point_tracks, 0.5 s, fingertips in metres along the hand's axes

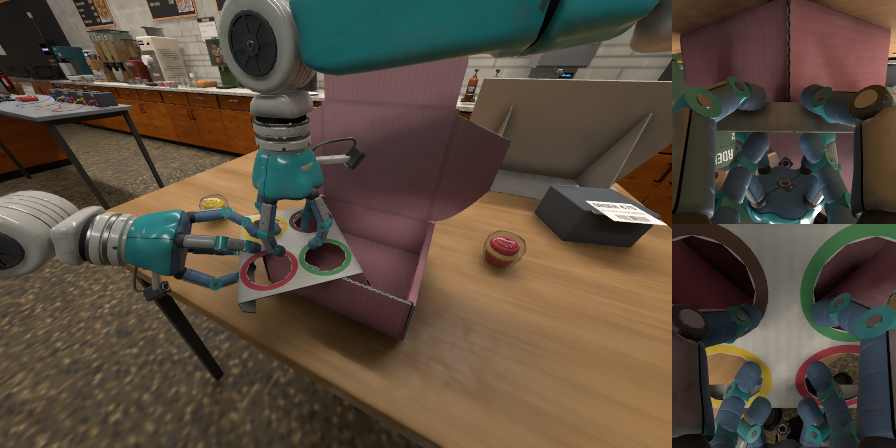R -61 15 326, -2 82 58, -45 51 -73, 48, tips 0 -29 122, 31 0 123, 0 32 123, -33 0 123. L -123 36 315, 89 13 43, -45 19 87, 34, tips 0 24 123, 24 0 123, 0 -24 123, -24 0 123. Base. Head 5 36. Camera 1152, 0 -81 -58
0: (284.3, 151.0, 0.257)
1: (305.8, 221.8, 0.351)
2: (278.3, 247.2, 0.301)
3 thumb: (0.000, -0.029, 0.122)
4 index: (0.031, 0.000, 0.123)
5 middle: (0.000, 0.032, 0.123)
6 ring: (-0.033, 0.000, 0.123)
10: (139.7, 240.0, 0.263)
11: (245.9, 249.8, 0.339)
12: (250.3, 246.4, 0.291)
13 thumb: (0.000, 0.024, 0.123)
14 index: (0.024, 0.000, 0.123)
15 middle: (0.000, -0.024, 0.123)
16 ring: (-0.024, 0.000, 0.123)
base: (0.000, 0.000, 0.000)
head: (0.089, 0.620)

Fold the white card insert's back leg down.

0: (283.7, 142.9, 0.249)
1: (304.5, 219.4, 0.338)
2: (283.1, 239.2, 0.301)
3 thumb: (0.000, -0.007, 0.112)
4 index: (-0.002, 0.000, 0.106)
5 middle: (0.000, -0.003, 0.106)
6 ring: (0.003, 0.000, 0.106)
10: (95.2, 225.7, 0.243)
11: (215.5, 246.7, 0.322)
12: (218.7, 243.5, 0.280)
13 thumb: (0.000, 0.022, 0.122)
14 index: (0.021, 0.000, 0.121)
